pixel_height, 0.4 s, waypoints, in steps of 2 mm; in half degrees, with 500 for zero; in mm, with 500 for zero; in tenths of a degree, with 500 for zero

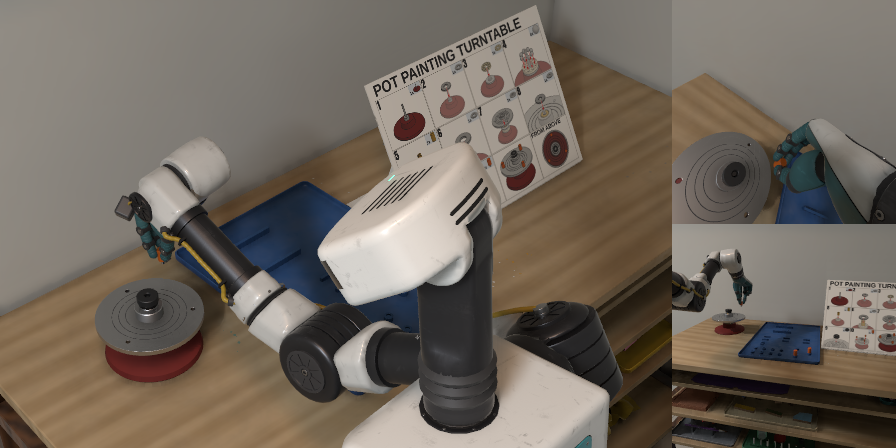R -259 1046 1272, 1 100 0, -63 1 78, 4, tips 14 37 124, 24 54 126, 6 58 125, -10 43 56, -22 42 51. Base. Camera 1930, 0 62 79, 100 0 0

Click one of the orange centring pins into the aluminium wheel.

R121254442501498501496t502515495i498492497m501493496r500500500l500500500 B500500500
